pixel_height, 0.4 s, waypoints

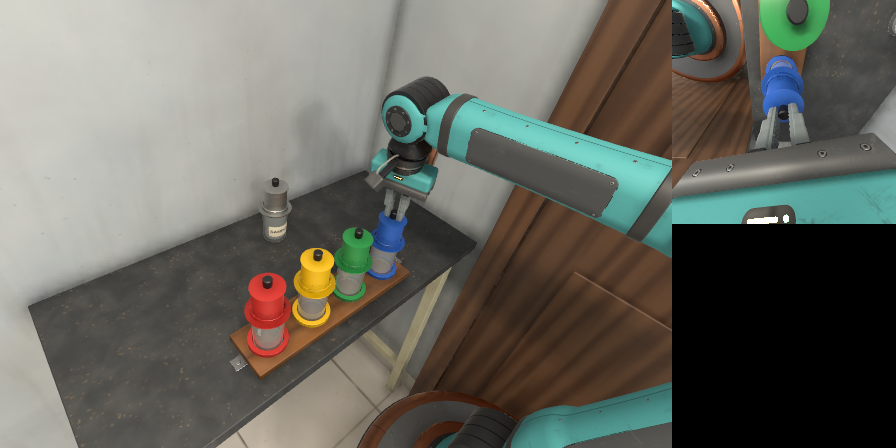R 168 433 582, 9 98 15, -87 0 49, 14. Camera 613, 7 63 77, 99 -12 0

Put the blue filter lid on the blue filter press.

R394210179500500500536
